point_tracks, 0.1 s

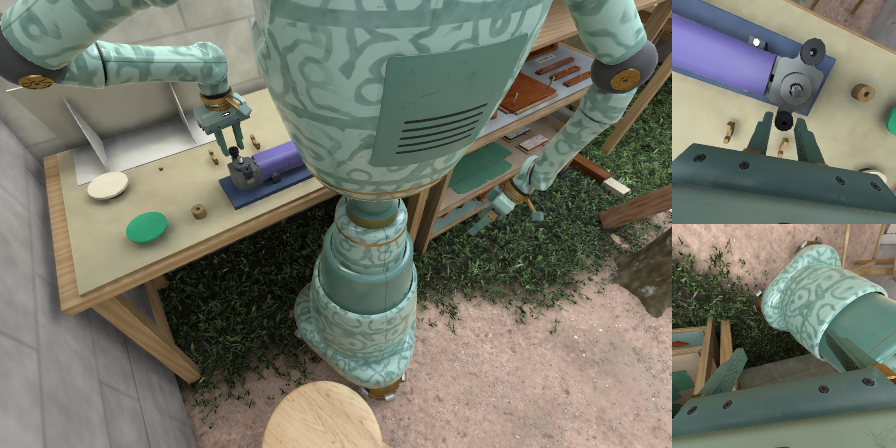R 418 -4 988, -45 60 66, -56 39 -73, 110. L -261 -193 850, 1 63 77, -77 49 -40, 31. Base. Camera 1408, -1 -64 -77
0: (509.8, 194.7, 0.909)
1: (482.8, 213.5, 1.036)
2: (471.7, 230.6, 0.941)
10: (218.5, 103.1, 0.758)
11: (222.3, 150.5, 0.840)
12: (240.5, 142.3, 0.861)
base: (0.000, 0.000, 0.000)

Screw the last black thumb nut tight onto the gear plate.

0: (509.9, 194.8, 0.909)
1: (482.9, 213.5, 1.036)
2: (471.7, 230.7, 0.941)
10: (218.5, 102.6, 0.757)
11: (224.5, 151.6, 0.836)
12: (238.3, 140.6, 0.864)
